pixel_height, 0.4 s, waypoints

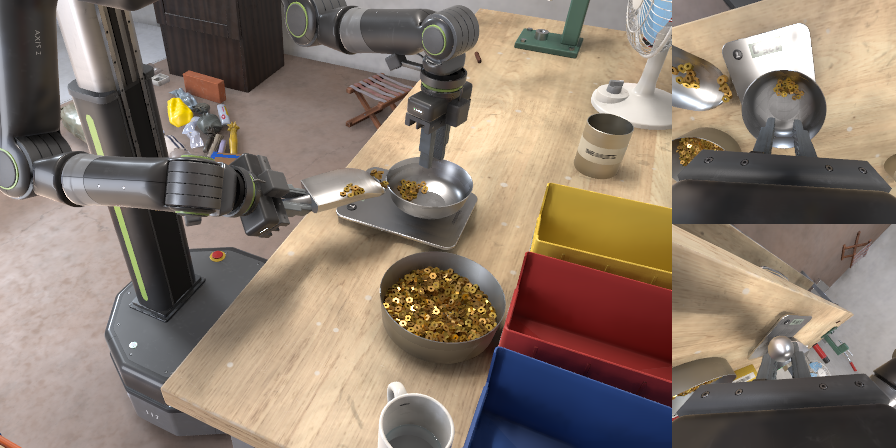R -55 541 699, 58 57 58, -34 -48 81, 17. L 163 520 800, 0 100 0, 69 0 72, 25. Camera 644, 0 64 77, 100 0 0

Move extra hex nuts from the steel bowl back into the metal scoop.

R295202103500500500483 L428186060500500500497
